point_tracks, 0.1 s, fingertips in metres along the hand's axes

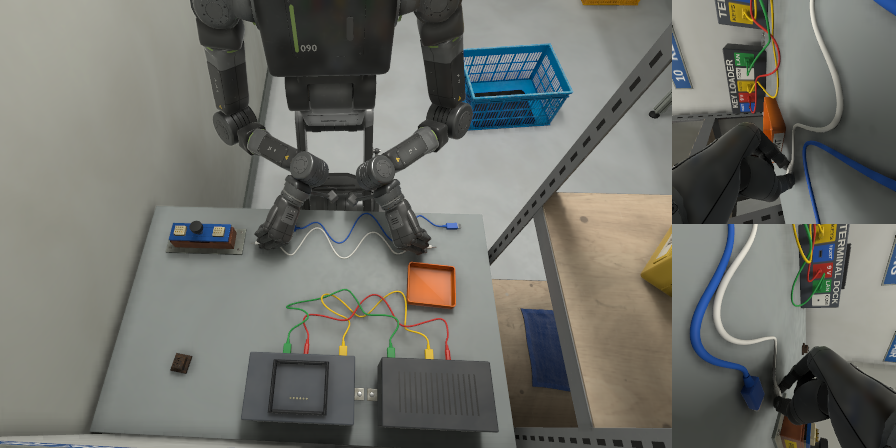R -183 43 985, -71 40 59, 5 86 -51, 0, tips 14 38 124, 16 58 127, 6 44 71, -10 40 63, -22 39 57. L 215 54 968, 74 39 54, 10 -86 50, 0, tips 13 -37 125, 16 -56 127, 6 -44 70, -10 -40 62, -21 -40 56. Base. Camera 901, -3 -46 -89
0: (293.0, 221.3, 0.914)
1: (262.5, 236.8, 0.990)
2: (262.2, 243.7, 0.980)
3 thumb: (0.014, 0.038, 0.124)
4 index: (0.016, 0.058, 0.127)
5 middle: (0.006, 0.044, 0.071)
6 ring: (-0.010, 0.040, 0.063)
7 little: (-0.022, 0.039, 0.057)
10: (389.5, 225.8, 0.903)
11: (421.7, 241.1, 0.973)
12: (421.9, 248.3, 0.963)
13 thumb: (0.013, -0.037, 0.125)
14 index: (0.016, -0.056, 0.127)
15 middle: (0.006, -0.044, 0.070)
16 ring: (-0.010, -0.040, 0.062)
17 little: (-0.021, -0.040, 0.056)
base: (0.000, 0.000, 0.000)

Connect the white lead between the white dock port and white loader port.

0: (291.8, 219.7, 0.908)
1: (261.3, 234.9, 0.984)
2: (261.0, 242.0, 0.974)
3 thumb: (0.015, 0.043, 0.123)
4 index: (0.017, 0.047, 0.123)
5 middle: (0.006, 0.044, 0.068)
6 ring: (-0.010, 0.040, 0.061)
7 little: (-0.021, 0.040, 0.055)
10: (390.5, 224.2, 0.897)
11: (422.7, 239.4, 0.967)
12: (422.8, 246.8, 0.957)
13 thumb: (0.016, -0.043, 0.123)
14 index: (0.017, -0.049, 0.124)
15 middle: (0.006, -0.044, 0.067)
16 ring: (-0.010, -0.040, 0.061)
17 little: (-0.021, -0.040, 0.055)
